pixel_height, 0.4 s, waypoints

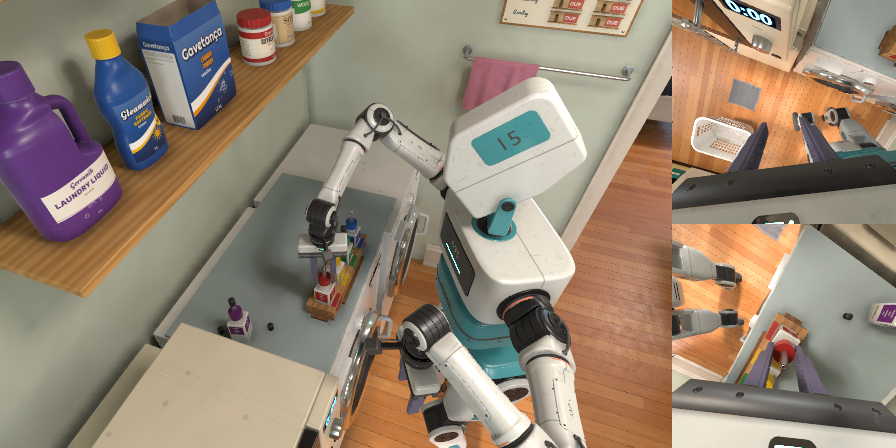R -48 972 747, 0 100 0, -100 0 -3, 36. L 141 882 376, 0 100 0, -14 0 99, 60. Base. Camera 1121, -1 71 71, 100 1 0

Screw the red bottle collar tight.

R323277148501487500515 L408391239 B500500500
